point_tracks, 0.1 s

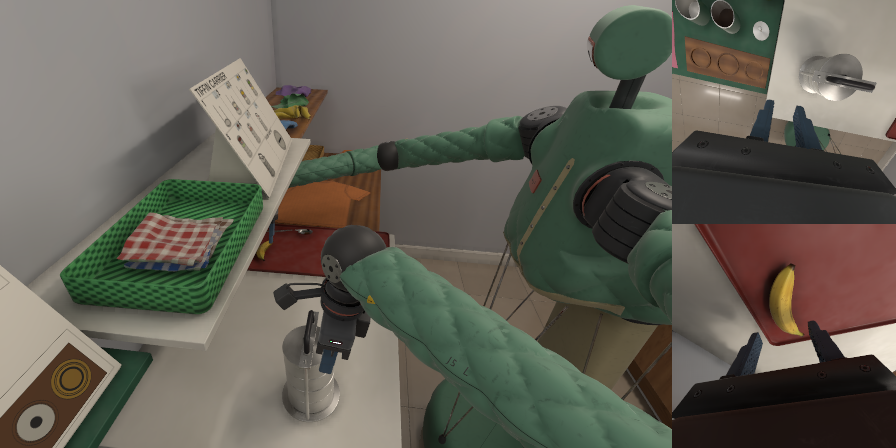R -273 55 1307, -6 99 16, 99 8 -8, 65. L -13 215 589, -18 82 55, 11 -54 83, 28. Base. Camera 827, 2 -84 -54
0: (260.7, 205.2, 1.288)
1: (248.2, 237.1, 1.310)
2: (271.2, 239.0, 1.303)
10: (340.9, 303.9, 0.523)
11: (328.9, 342.7, 0.609)
12: (325.1, 367.8, 0.568)
base: (0.000, 0.000, 0.000)

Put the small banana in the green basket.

0: (261.3, 208.9, 1.296)
1: (251.4, 240.8, 1.318)
2: (269.1, 242.3, 1.313)
10: (340.8, 304.1, 0.523)
11: (328.7, 342.9, 0.609)
12: (324.9, 367.9, 0.568)
